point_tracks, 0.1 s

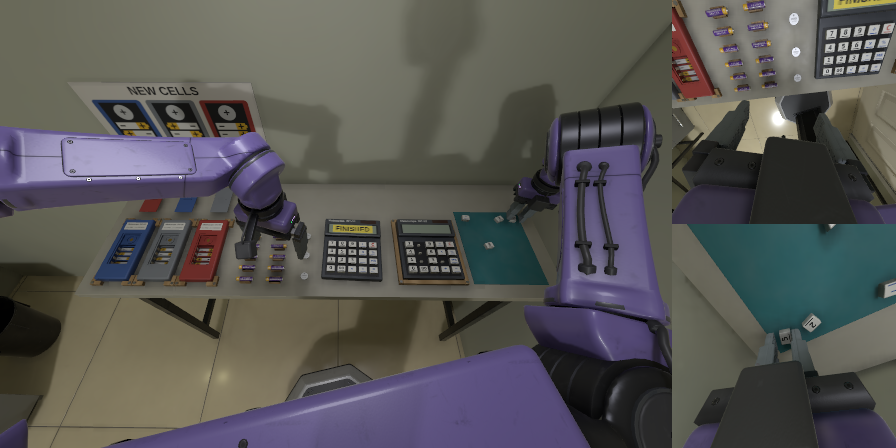R 523 -25 773, -1 57 82, -95 -27 18, 23. L -117 40 538, 0 56 83, 95 26 -18, 94. Base. Camera 649, 0 -56 -83
0: (542.3, 186.2, 0.674)
1: (523.5, 216.3, 0.769)
2: (507.8, 212.4, 0.777)
10: (263.8, 206.1, 0.439)
11: (303.3, 250.5, 0.528)
12: (251.8, 235.3, 0.549)
base: (0.000, 0.000, 0.000)

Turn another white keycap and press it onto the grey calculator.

0: (540.9, 187.1, 0.678)
1: (522.3, 216.8, 0.773)
2: (506.7, 213.0, 0.781)
10: (263.7, 206.1, 0.439)
11: (303.2, 250.6, 0.528)
12: (251.7, 235.3, 0.549)
